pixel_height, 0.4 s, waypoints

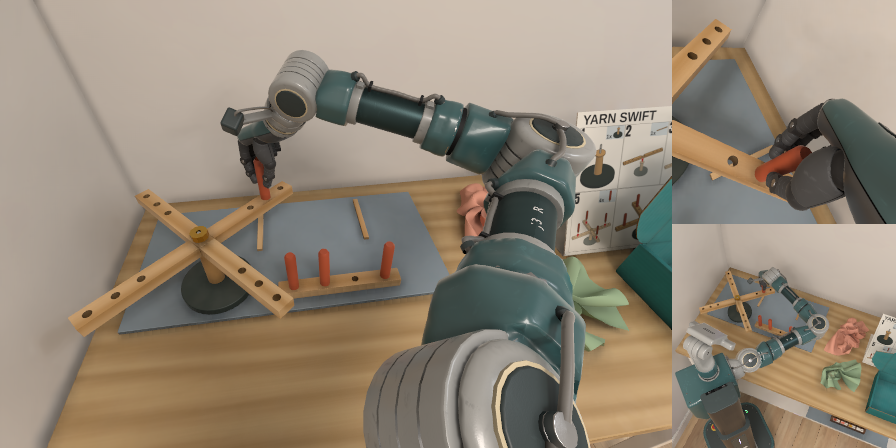R -142 367 518, -4 100 -2, -71 -1 70, 12, tips 15 32 124, 24 58 126, 7 60 125, -10 43 56, -22 41 51. Base. Head -58 43. Camera 555, 0 69 73, 100 0 0

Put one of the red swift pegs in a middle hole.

R261176188500500500502t501499500i500502500m500502500r500500500l501499501 B500500500
